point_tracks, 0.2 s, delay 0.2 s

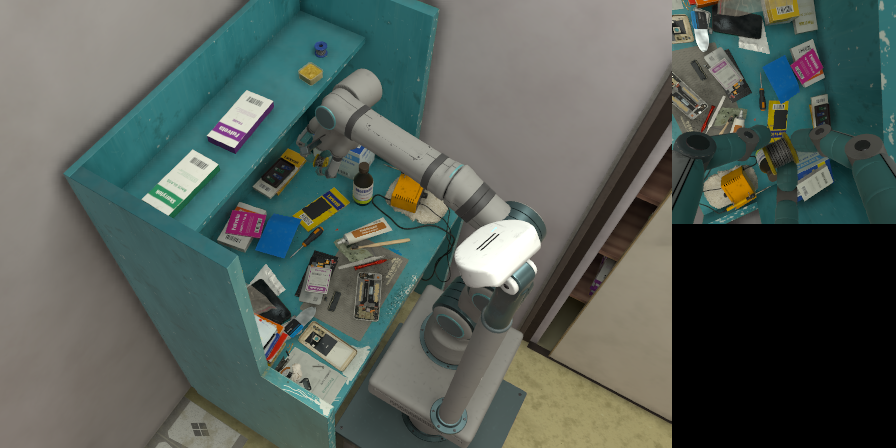R -43 -157 1552, -32 41 85, -24 -91 35, 27, tips 0 -25 179, 16 9 176, -21 16 180. Camera 1677, -1 -54 -84
0: (332.9, 133.3, 1.449)
1: (319.9, 167.8, 1.543)
2: (315.4, 151.1, 1.560)
3: (0.000, -0.025, 0.179)
4: (0.016, 0.009, 0.176)
5: (-0.021, 0.016, 0.180)

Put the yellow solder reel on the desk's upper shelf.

0: (332.3, 92.2, 1.415)
1: (318.8, 124.6, 1.516)
2: (318.9, 112.9, 1.528)
3: (0.000, -0.017, 0.176)
4: (0.013, 0.007, 0.175)
5: (-0.011, 0.007, 0.174)
